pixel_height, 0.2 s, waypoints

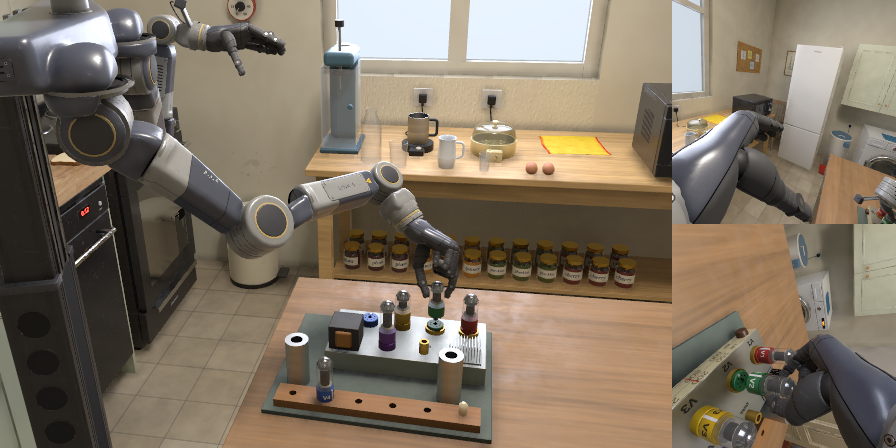R 186 655 1096, -4 82 -57, 100 2 -4, 14, tips 17 25 124, 15 64 125, 7 45 62, -10 43 56, -22 42 51. L -175 286 1520, 67 55 -50, -73 38 -57, 96, tips 15 12 123, 21 -106 124, 4 -106 125, -13 -107 122, -28 -104 102. Base. Camera 797, -1 42 91, 100 2 0

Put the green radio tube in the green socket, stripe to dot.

R437294135500499500486t501511498i502489497m500500501r500499500l501500500 L260056512500500500500 B500500500
